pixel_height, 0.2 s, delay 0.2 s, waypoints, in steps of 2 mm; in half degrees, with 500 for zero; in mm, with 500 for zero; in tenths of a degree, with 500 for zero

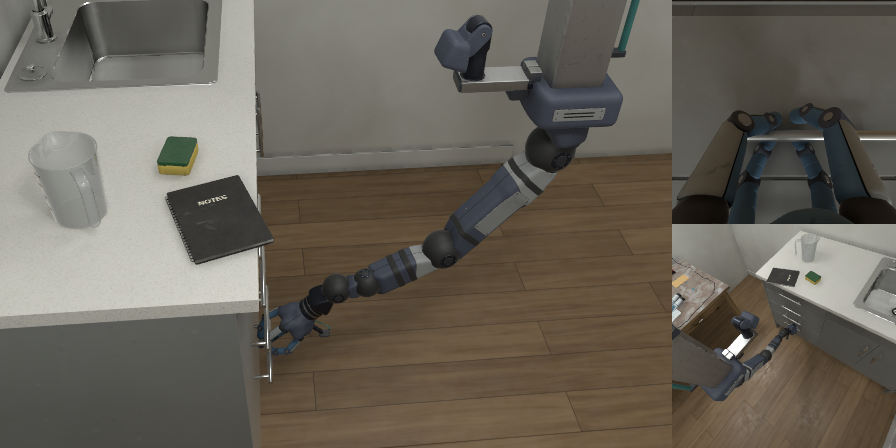R -168 1431 1177, -70 71 -7, -43 -50 -75, 18, tips 0 -14 147, 20 0 146, 0 20 146, -20 0 146. Base. Camera 1813, 0 66 75, 100 -1 0

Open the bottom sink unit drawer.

R266340191500500500486t500508500i493500500m500493500r507500500 B500500500
